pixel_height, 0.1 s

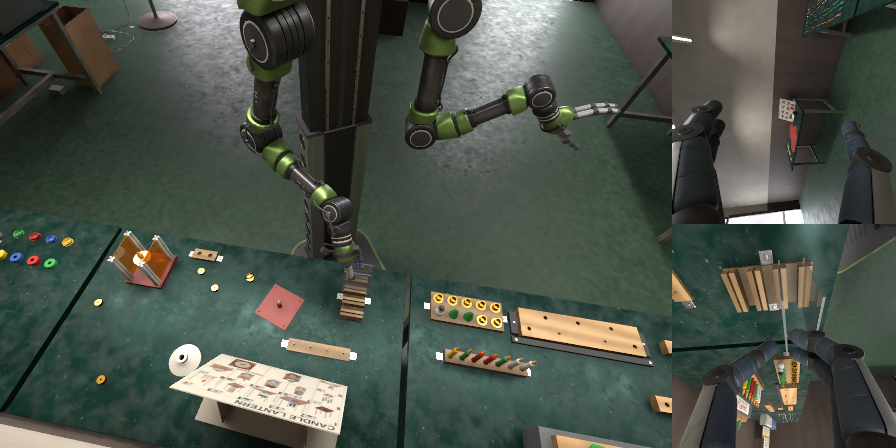R 96 1000 530, 37 93 -6, 15 0 99, 13, tips 0 -16 145, 12 15 147, -12 15 147. L 803 665 848, 98 14 -13, -14 99 2, 126, tips 0 75 145, 12 -74 147, -12 -74 147. Base. Camera 1176, 2 81 58, 100 -3 0

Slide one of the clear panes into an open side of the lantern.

R356271160500502500501t500499500i500500500m500501500 L592128512 B500500500
